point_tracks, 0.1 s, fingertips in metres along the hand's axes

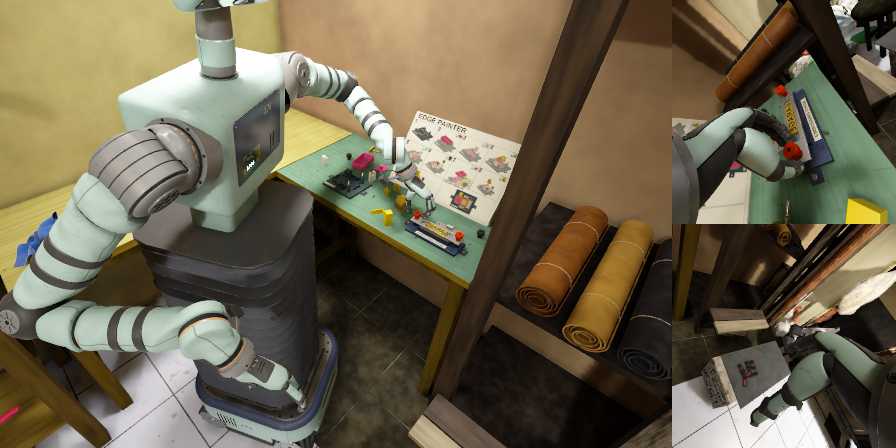R -109 310 658, 0 77 64, 95 19 -23, 81, tips 13 -10 103, 18 89 104, 3 90 105. L 246 -35 1083, 0 77 64, -90 -28 35, 32, tips 13 -17 104, 20 -61 105, 6 -61 105. Base. Camera 725, 0 -77 -64
0: (268.0, 358.1, 0.582)
1: (250.9, 384.5, 0.670)
2: (301.3, 401.2, 0.647)
3 thumb: (0.013, -0.010, 0.103)
4 index: (0.018, 0.089, 0.104)
5 middle: (0.003, 0.090, 0.105)
10: (422.7, 177.4, 1.006)
11: (408.3, 209.1, 1.092)
12: (425.1, 213.7, 1.074)
13 thumb: (0.013, -0.017, 0.104)
14 index: (0.020, -0.061, 0.105)
15 middle: (0.006, -0.061, 0.105)
base: (0.000, 0.000, 0.000)

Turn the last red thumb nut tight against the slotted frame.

0: (267.9, 358.1, 0.582)
1: (250.8, 384.5, 0.670)
2: (301.2, 401.2, 0.647)
10: (422.4, 178.1, 1.008)
11: (409.6, 210.1, 1.092)
12: (423.3, 213.9, 1.077)
13 thumb: (0.013, -0.022, 0.104)
14 index: (0.020, -0.053, 0.105)
15 middle: (0.006, -0.056, 0.105)
